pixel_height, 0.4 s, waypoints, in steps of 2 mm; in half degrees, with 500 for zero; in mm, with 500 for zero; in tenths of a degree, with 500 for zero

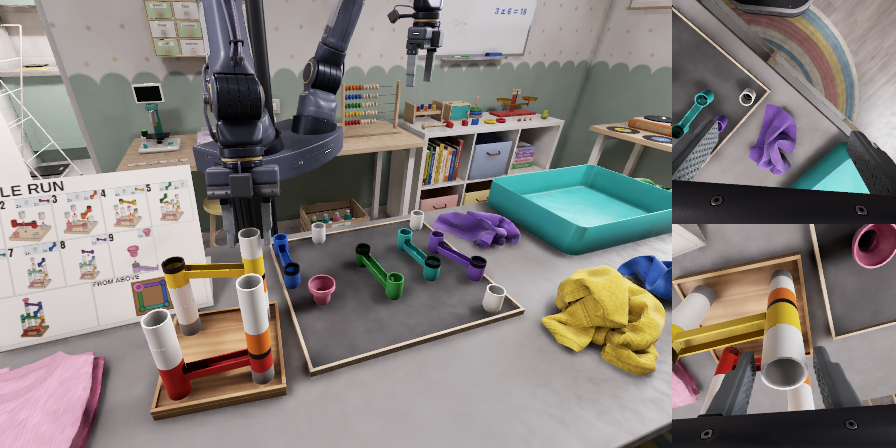R -145 313 494, 3 97 -26, 99 0 11, 48. L 223 120 984, 0 100 0, 56 0 83, 110. Base. Camera 1298, 0 50 87, 100 -1 0

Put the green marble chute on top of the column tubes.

R259204522502504500504 L418078589 B500500500
